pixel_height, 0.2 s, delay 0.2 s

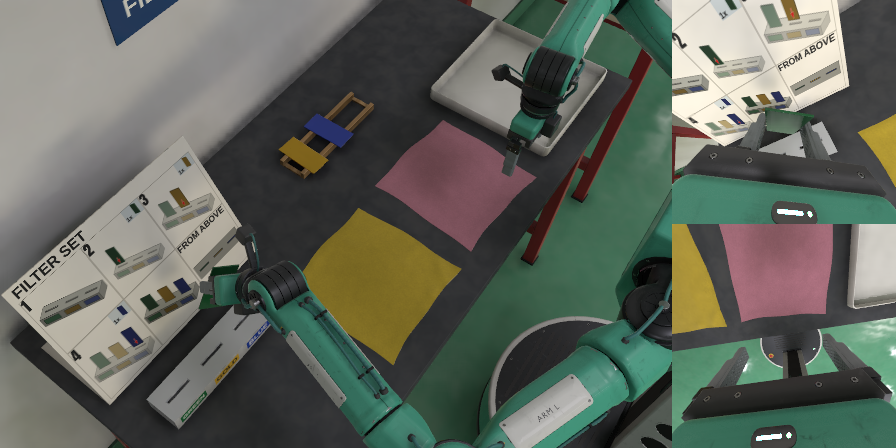R 362 1061 884, 0 100 0, 59 0 81, 110. L -208 1103 608, -56 71 43, 82 44 36, 50. Base. Camera 1267, 0 83 56, 100 0 0

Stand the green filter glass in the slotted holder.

R522149206500500500500 L185343159531461476490 B500500500
